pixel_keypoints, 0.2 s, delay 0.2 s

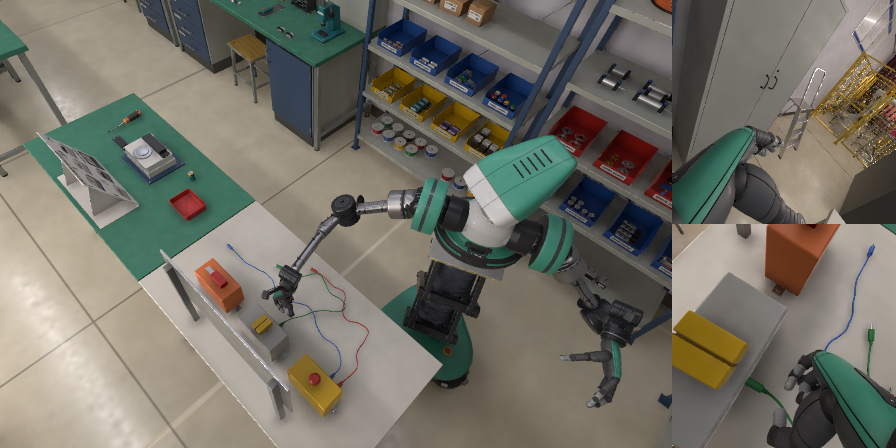R -185 342 1575, 24 90 37, -62 -15 77, 13, tips 18 27 107, 17 66 107, 7 43 66, -10 42 58, -22 41 53. L 622 400 1073, -89 43 14, -32 -82 47, 96, tips 15 12 123, 21 -106 124, 4 -106 125, -13 -107 122, -28 -104 102. Base. Camera 1566, 5 -58 -81

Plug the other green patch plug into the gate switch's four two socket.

R461597463477638464468634467t500499499i500503500m500500508r500499506l501498505 L785704500 B500500500
